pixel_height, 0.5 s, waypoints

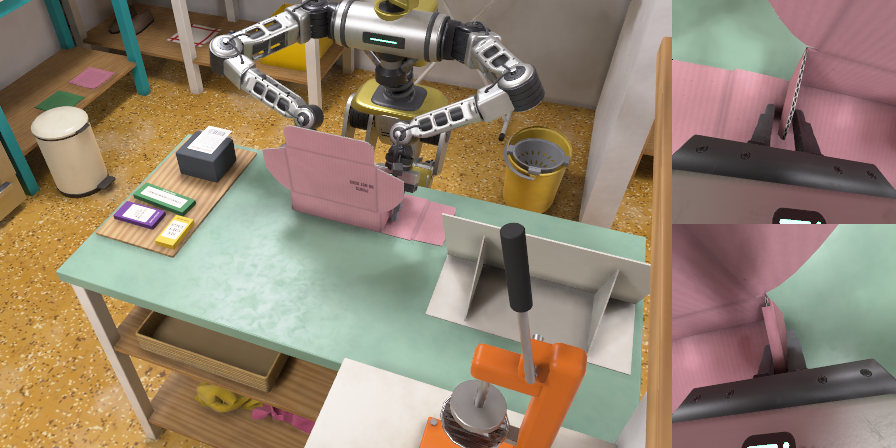R -123 1042 1202, -16 90 -40, -93 0 38, 9. L 106 1043 1126, -19 87 -45, -92 0 38, 26. Base. Camera 1062, -2 69 72, 100 2 0

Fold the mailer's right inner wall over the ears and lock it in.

R298196018499499500499 L389199059508499496499 B500500500
